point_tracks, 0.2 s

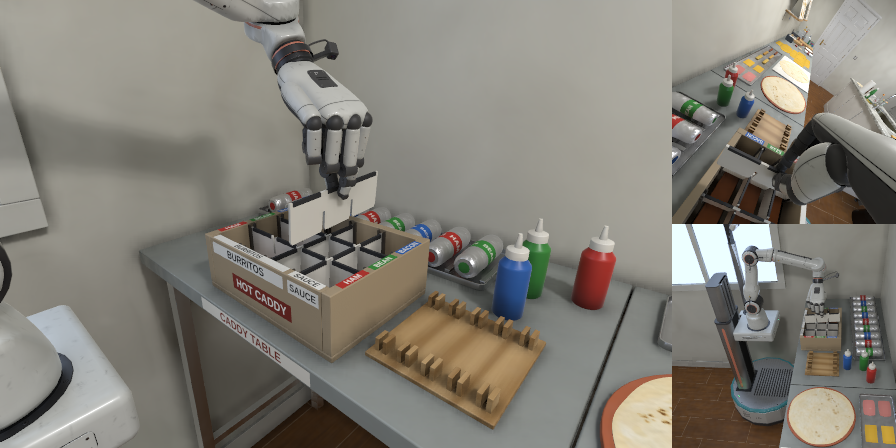R 5 -63 625, 1 91 41, 66 30 -68, 0, tips 21 54 176, 23 75 179, 9 63 93, -14 59 83, -31 58 75. Base. Camera 1263, -1 -93 -36
0: (337.4, 109.4, 0.575)
1: (333.8, 183.4, 0.632)
2: (341.9, 186.3, 0.618)
3: (0.021, 0.054, 0.176)
4: (0.023, 0.075, 0.179)
5: (0.009, 0.063, 0.093)
6: (-0.014, 0.059, 0.083)
7: (-0.031, 0.058, 0.075)
base: (0.000, 0.000, 0.000)

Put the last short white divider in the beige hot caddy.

0: (310.2, 110.1, 0.608)
1: (310.8, 180.8, 0.664)
2: (318.0, 183.2, 0.650)
3: (0.022, 0.058, 0.175)
4: (0.024, 0.070, 0.177)
6: (-0.015, 0.059, 0.083)
7: (-0.030, 0.058, 0.075)
